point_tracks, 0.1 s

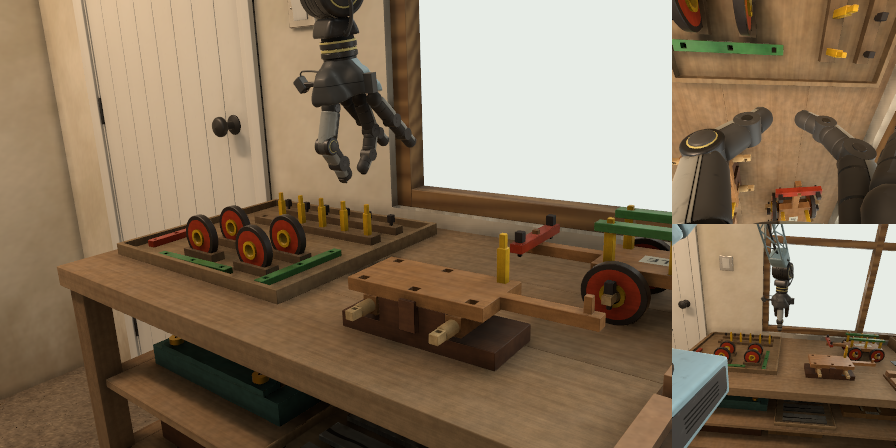R 30 -101 1054, 13 94 33, 66 -33 68, 24, tips 0 -25 176, 30 124 157, 0 22 178, -30 124 157. Camera 1181, -6 -96 -26
0: (343.5, 92.3, 1.015)
1: (344.2, 167.0, 1.039)
2: (360.8, 160.1, 1.069)
3: (0.000, -0.025, 0.176)
4: (0.030, 0.124, 0.157)
5: (0.000, 0.022, 0.178)
6: (-0.030, 0.124, 0.157)

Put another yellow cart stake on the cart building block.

0: (324.9, 95.3, 1.070)
1: (326.1, 166.2, 1.095)
2: (342.1, 159.6, 1.124)
